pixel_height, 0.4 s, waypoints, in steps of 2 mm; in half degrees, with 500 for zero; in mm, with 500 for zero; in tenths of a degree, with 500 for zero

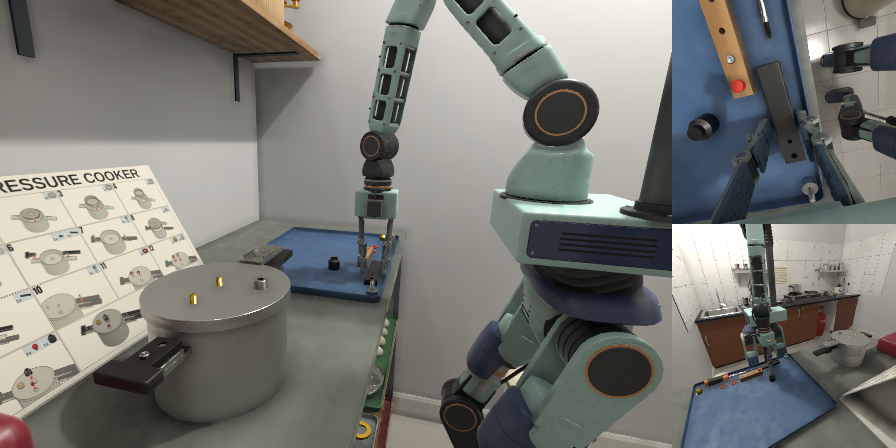R 97 290 807, 0 100 0, 98 0 -22, 36. Base. Camera 1124, 0 23 97, 100 -2 0

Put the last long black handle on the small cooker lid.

R373263417500500500464
